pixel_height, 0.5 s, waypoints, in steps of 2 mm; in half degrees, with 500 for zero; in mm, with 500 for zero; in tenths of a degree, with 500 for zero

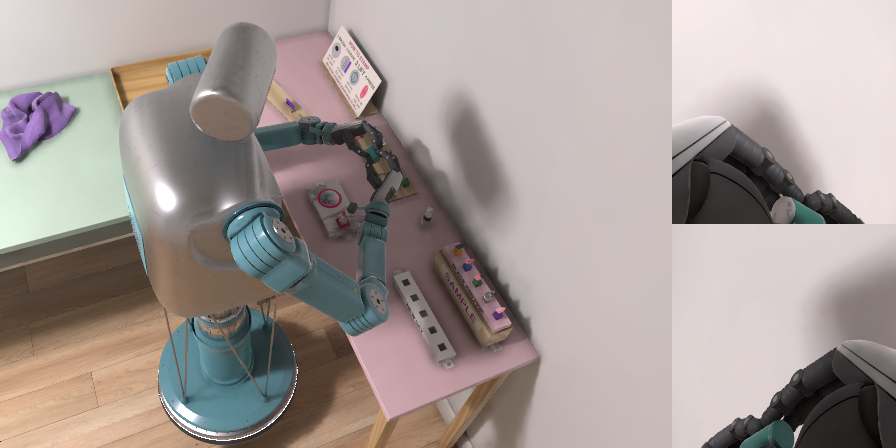R 210 1193 1105, -35 -1 94, 82 -49 30, 15, tips 15 30 124, 24 59 125, 7 61 126. L 197 1193 1132, 46 -4 -89, -76 51 -41, 15, tips 14 -30 124, 21 -60 126, 4 -60 125. Base. Camera 2213, 7 80 59, 100 -9 0

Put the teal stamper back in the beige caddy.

R376158510500500499517t500489501i500513500m500512499 L370149510500500500485t502489497i500508498m500502499 B500500500
